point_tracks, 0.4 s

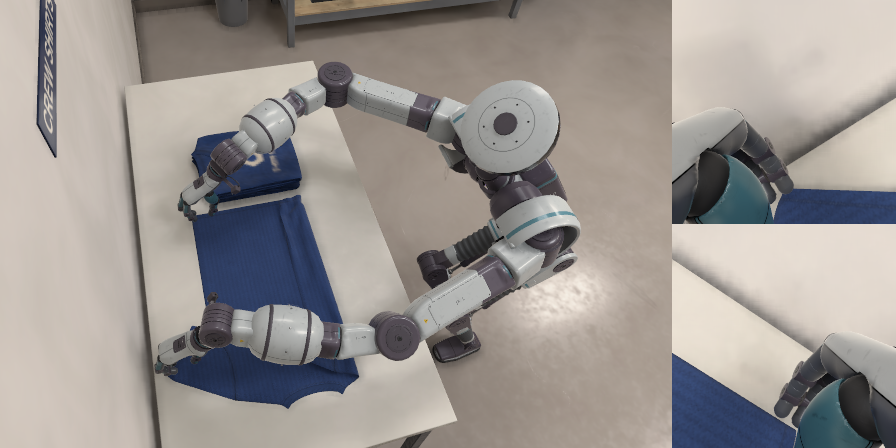R -437 -34 1773, -5 57 82, -96 20 -20, 35, tips 21 30 153, 30 86 155, 6 86 154. L -418 377 1484, -6 57 82, 96 -20 21, 36, tips 22 -30 153, 30 -86 155, 6 -86 154. Base. Camera 1509, 6 -57 -82
0: (195.5, 189.8, 1.675)
1: (209.8, 211.0, 1.779)
2: (192.7, 214.3, 1.768)
3: (0.021, 0.030, 0.153)
4: (0.030, 0.086, 0.155)
5: (0.006, 0.086, 0.154)
10: (174.5, 343.9, 1.386)
11: (192.7, 358.3, 1.490)
12: (171.9, 363.4, 1.478)
13: (0.022, -0.030, 0.153)
14: (0.030, -0.086, 0.155)
15: (0.006, -0.086, 0.154)
base: (0.000, 0.000, 0.000)

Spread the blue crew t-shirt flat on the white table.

0: (195.2, 191.3, 1.684)
1: (209.6, 212.2, 1.788)
2: (192.5, 215.6, 1.777)
10: (174.9, 345.1, 1.395)
11: (193.0, 359.4, 1.499)
12: (172.4, 364.4, 1.488)
13: (0.022, -0.029, 0.153)
